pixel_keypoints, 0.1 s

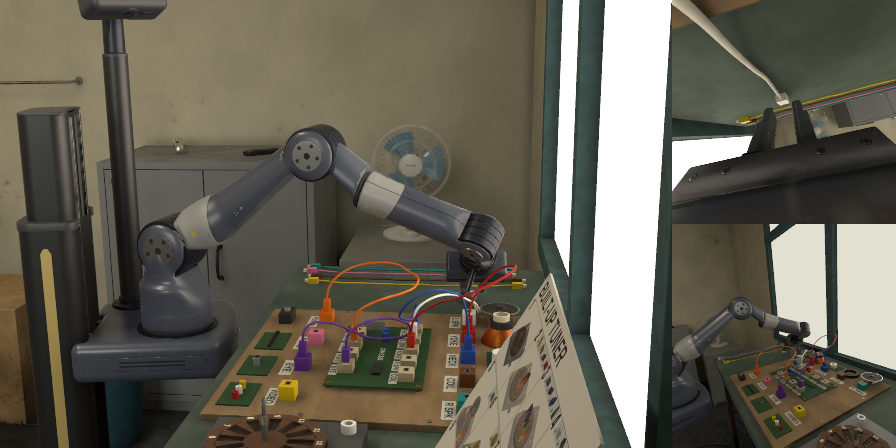R 273 123 1733, 8 44 89, -100 0 9, 24. Base. Camera 1317, -2 -98 -22

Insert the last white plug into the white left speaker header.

R640558501646592502624592502
